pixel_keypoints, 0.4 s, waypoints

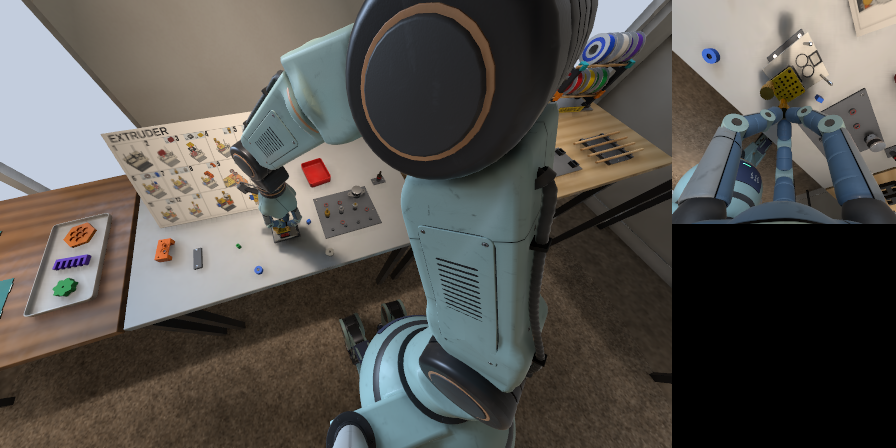R -140 -7 627, -1 48 88, 75 -58 32, 5, tips 0 -10 147, 9 6 146, -9 6 147. Base. Head -17 61. Camera 1450, 0 -48 -88

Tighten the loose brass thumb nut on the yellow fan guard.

R440457500450503494449487506t500500500i500500500m500500500 B500500500
